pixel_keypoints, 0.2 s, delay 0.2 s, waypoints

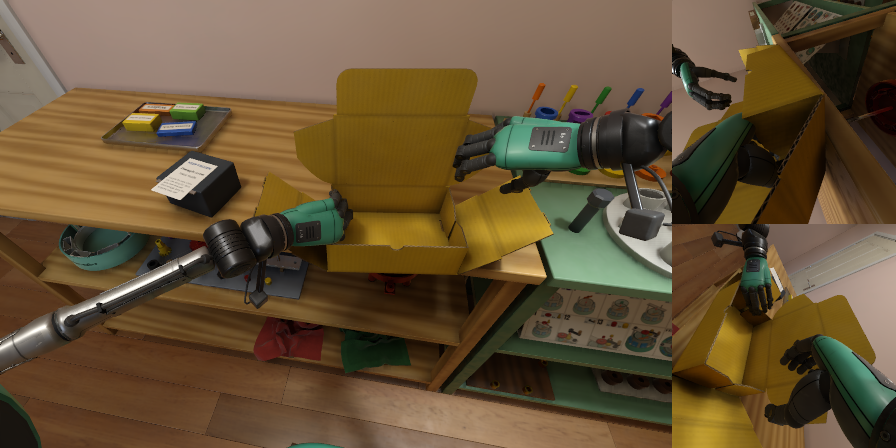R 234 -69 481, -5 22 97, -94 -33 3, 58, tips 15 10 125, 21 83 125, 4 83 125, -12 84 121, -27 85 111. L -7 -21 585, 19 -39 90, -98 -7 18, 0, tips 14 -41 123, 22 -52 126, 5 -53 125, -13 -47 121, -27 -49 109. Base. Head 10 43. Camera 1335, -1 -67 -74

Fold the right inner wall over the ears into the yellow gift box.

R720348594687411579641396567t500500500i501500500m500501500r500500500l499501499 L480531527489489521500490522t506470484i498520490m500509495r500500500l500500500 B499500500 E500499
